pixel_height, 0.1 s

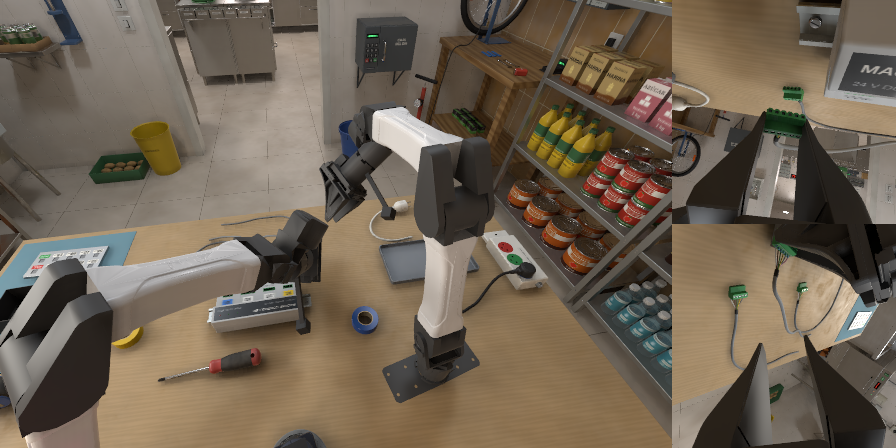R -6 478 504, -66 73 -16, -53 -61 -59, 33. L -65 576 418, 11 71 70, -99 6 10, 30. Camera 648, 0 70 71, 100 0 0

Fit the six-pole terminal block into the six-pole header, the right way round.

R321222176497490505499 L299269094521511497490
